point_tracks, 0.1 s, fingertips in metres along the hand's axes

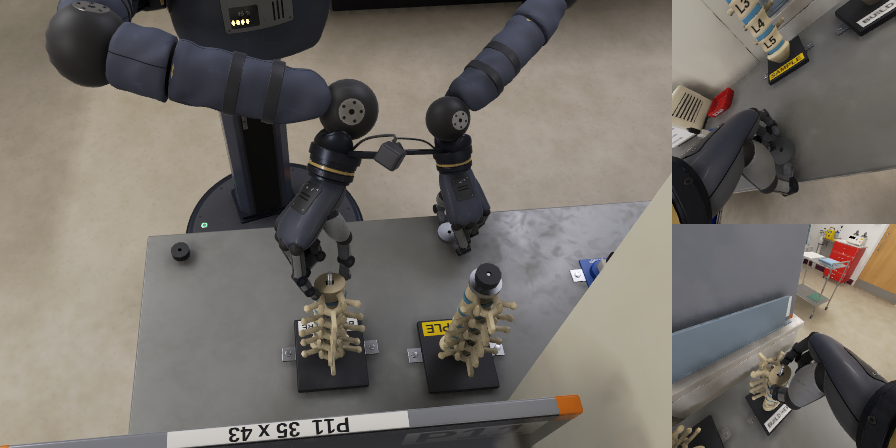R -10 75 798, 26 81 53, -81 48 -34, 19, tips 16 23 124, 15 69 125, 6 45 63, -10 42 57, -22 42 51. L 204 22 1113, -1 57 82, -33 -78 54, 29, tips 15 -17 107, 16 -77 108, 6 -43 75, -10 -40 66, -21 -39 60. Base. Camera 926, 1 -57 -82
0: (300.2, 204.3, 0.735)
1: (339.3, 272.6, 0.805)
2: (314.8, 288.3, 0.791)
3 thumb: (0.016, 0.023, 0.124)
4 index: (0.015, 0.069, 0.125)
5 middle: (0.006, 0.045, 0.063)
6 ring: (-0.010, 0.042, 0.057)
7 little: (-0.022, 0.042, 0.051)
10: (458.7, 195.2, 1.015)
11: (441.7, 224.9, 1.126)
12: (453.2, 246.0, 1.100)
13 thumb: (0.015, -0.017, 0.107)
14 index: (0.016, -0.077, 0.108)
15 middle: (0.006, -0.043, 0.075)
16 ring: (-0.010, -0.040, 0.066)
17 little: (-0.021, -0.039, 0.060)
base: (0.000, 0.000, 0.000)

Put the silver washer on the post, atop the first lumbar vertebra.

0: (300.4, 204.5, 0.735)
1: (339.6, 272.7, 0.805)
2: (314.9, 288.5, 0.791)
3 thumb: (0.016, 0.021, 0.124)
4 index: (0.015, 0.071, 0.125)
5 middle: (0.006, 0.044, 0.063)
6 ring: (-0.010, 0.042, 0.056)
7 little: (-0.021, 0.041, 0.052)
10: (458.3, 195.5, 1.018)
11: (443.2, 228.3, 1.126)
12: (451.0, 242.6, 1.108)
13 thumb: (0.017, -0.028, 0.106)
14 index: (0.017, -0.065, 0.108)
